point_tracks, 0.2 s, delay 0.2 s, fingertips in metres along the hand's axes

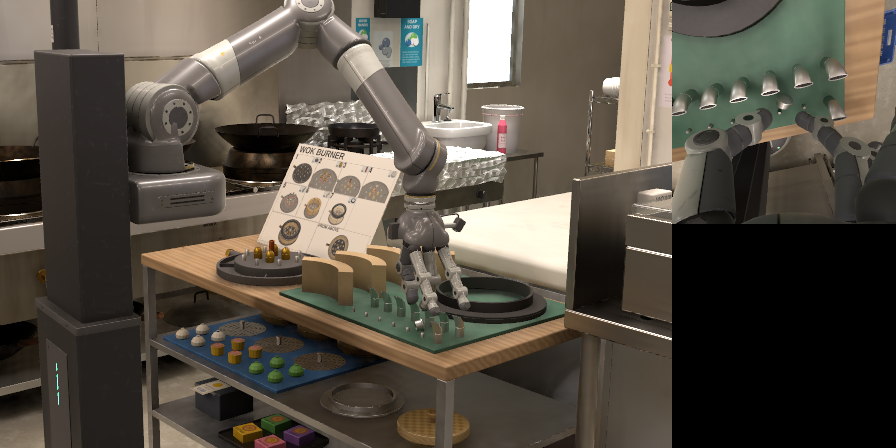R 163 143 1970, 0 98 18, 40 16 -90, 27, tips 0 -26 176, 30 124 157, 0 24 178, -30 119 162. Camera 632, 1 -98 -21
0: (418.4, 235.8, 1.948)
1: (412.0, 292.9, 1.991)
2: (423.4, 298.4, 1.948)
3 thumb: (0.000, -0.026, 0.176)
4 index: (0.030, 0.124, 0.157)
5 middle: (0.000, 0.024, 0.178)
6 ring: (-0.030, 0.119, 0.162)

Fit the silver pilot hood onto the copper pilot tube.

0: (417.0, 240.8, 1.949)
1: (411.8, 297.6, 1.993)
2: (422.4, 303.2, 1.949)
3 thumb: (0.000, -0.027, 0.176)
6 ring: (-0.030, 0.124, 0.157)
